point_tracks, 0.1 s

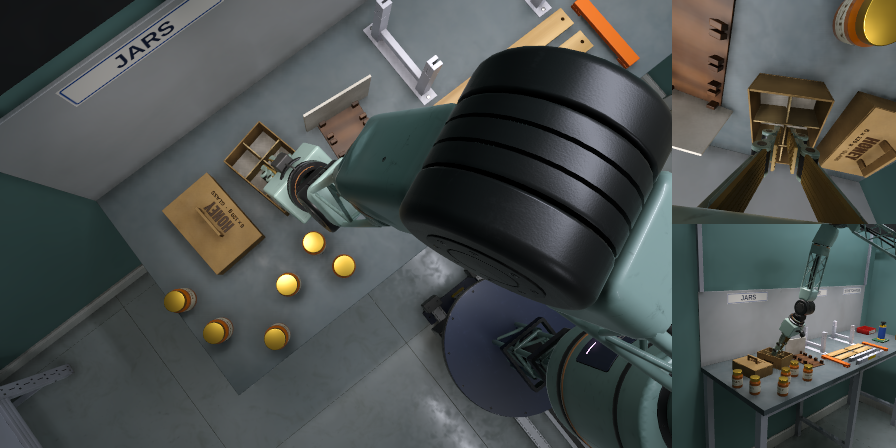R -136 -123 1044, -39 -24 89, -64 76 -8, 14. Camera 1104, 0 -10 -99
0: (289.6, 174.8, 0.937)
1: (277.9, 161.0, 1.045)
2: (267.7, 172.7, 1.043)

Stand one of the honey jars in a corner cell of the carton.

0: (289.5, 174.2, 0.912)
1: (277.4, 159.8, 1.020)
2: (266.9, 171.7, 1.017)
